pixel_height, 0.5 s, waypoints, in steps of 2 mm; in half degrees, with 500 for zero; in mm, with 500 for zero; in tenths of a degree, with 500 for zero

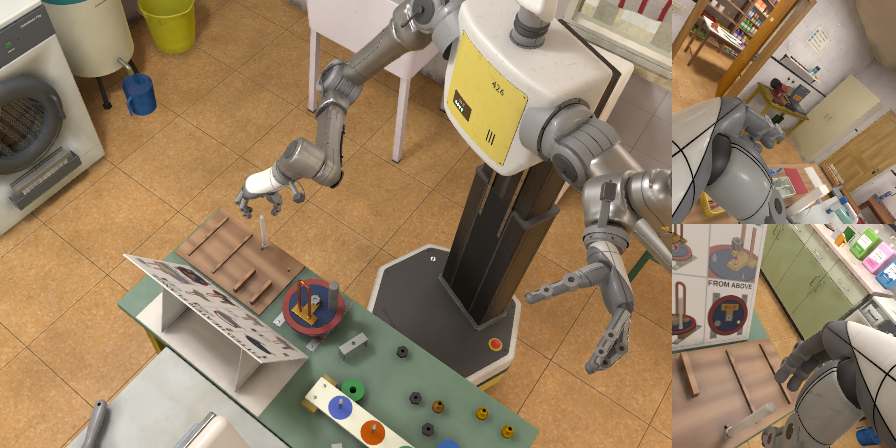R -154 1383 954, 0 100 0, -100 0 2, 47, tips 13 19 134, 25 82 136, 7 83 135, -11 44 72. L 346 847 392, -81 22 -55, -57 -5 82, 104, tips 9 10 133, 25 -112 135, 6 -113 135, -11 -113 131. Base. Camera 2363, 2 83 55, 100 -3 0

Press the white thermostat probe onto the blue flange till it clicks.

R261217478500500500486t502509500i500491500m500491500r500500500 L563326758500500500500 B500500500
